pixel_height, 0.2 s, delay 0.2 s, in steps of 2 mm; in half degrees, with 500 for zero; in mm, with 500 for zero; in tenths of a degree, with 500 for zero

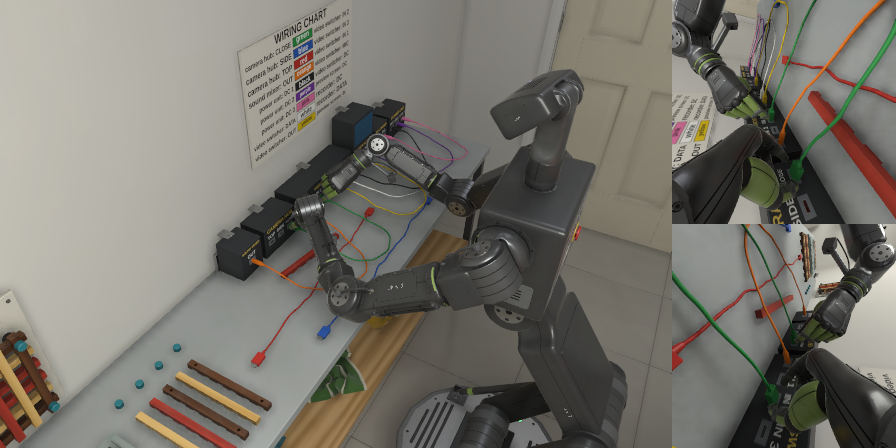R -39 1004 1418, -57 75 34, -51 0 -86, 17, tips 16 25 125, 15 69 125, 7 45 67, -10 41 58, -22 40 52. L -124 1005 1281, -59 73 34, -54 -4 -84, 16, tips 15 -25 124, 16 -69 126, 7 -44 68, -10 -42 58, -22 -41 53. Base. Camera 1911, -1 62 78, 100 1 0

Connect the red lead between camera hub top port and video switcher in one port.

R340188473500500500499t499500500i500499500m499499505r500499506l501498506 L311216474500500500499t500501500i499501499m499500506r500503505l501502506 B500500500
